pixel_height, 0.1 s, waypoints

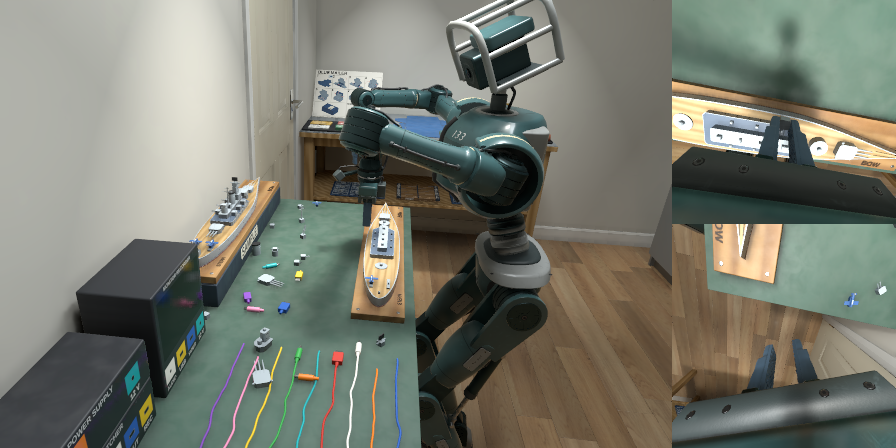R 97 507 1631, 1 100 0, -95 1 -31, 25. L 102 563 1254, 0 100 1, 15 -1 99, 14. Base. Camera 655, 1 42 91, 100 -3 0

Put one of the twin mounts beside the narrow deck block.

R359159148499501500500 L384219097500503500495 B500499500
